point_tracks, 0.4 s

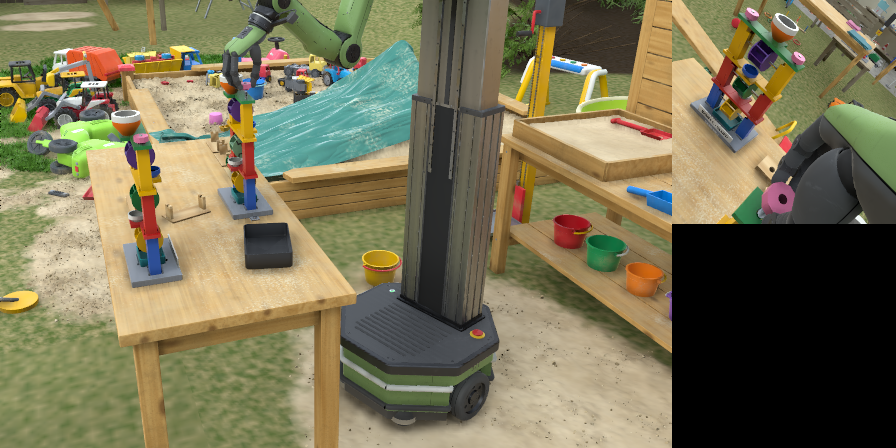R -227 -350 1764, -1 91 42, -80 24 -55, 23, tips 15 25 125, 21 63 125, 4 63 125, -12 57 122. Base. Camera 776, 1 -91 -42
0: (241.5, 33.2, 1.714)
1: (251.2, 81.3, 1.776)
2: (236.2, 83.6, 1.753)
3: (0.015, 0.025, 0.125)
4: (0.021, 0.063, 0.125)
5: (0.004, 0.063, 0.125)
6: (-0.012, 0.057, 0.122)
base: (0.000, 0.000, 0.000)

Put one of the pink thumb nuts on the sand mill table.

0: (240.0, 30.0, 1.713)
1: (247.2, 78.7, 1.770)
2: (237.4, 80.1, 1.755)
3: (0.016, 0.036, 0.122)
4: (0.021, 0.058, 0.124)
5: (0.004, 0.058, 0.124)
